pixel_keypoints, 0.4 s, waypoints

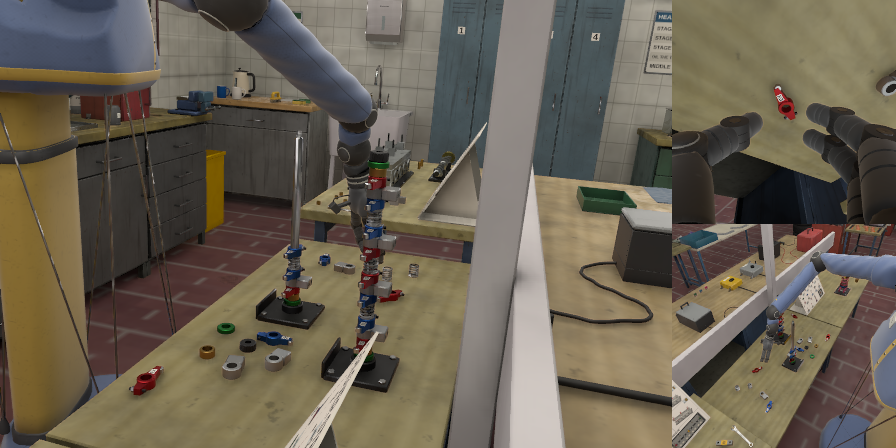R 92 62 1469, 20 88 44, -29 -38 88, 44, tips 0 -34 177, 15 33 178, -15 32 178. Base. Camera 602, 6 -96 -28

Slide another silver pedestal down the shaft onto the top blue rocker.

R527469586533540569538526572t500500500m500500499 B500500500
